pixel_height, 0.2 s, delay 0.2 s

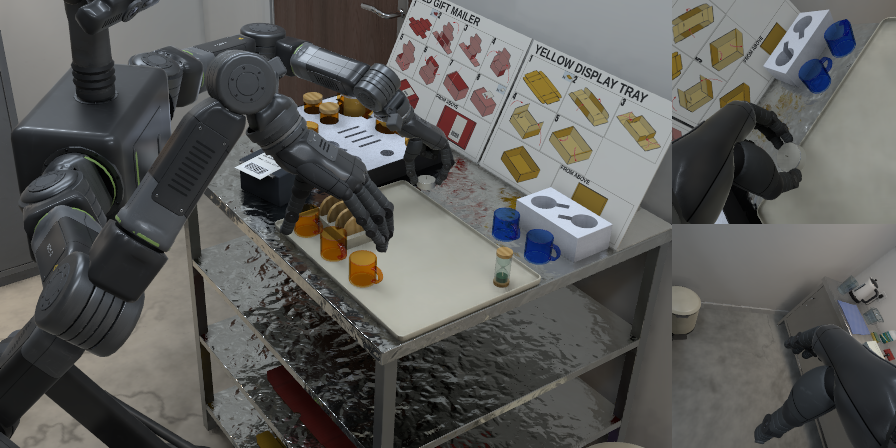R 0 622 976, 0 100 0, 99 0 -13, 96, tips 15 -12 123, 21 106 124, 4 106 125, -13 107 122, -28 104 102. L 186 942 1675, 0 100 0, -99 0 -11, 32, tips 15 -23 125, 23 -70 125, 7 -71 125, -10 -41 58, -22 -41 52. Base. Camera 1036, 0 53 85, 100 0 0

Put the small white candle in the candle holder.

R334228415 L423153094500500500485t500492499i499504499m500503499r499501500l500500500 B500500500
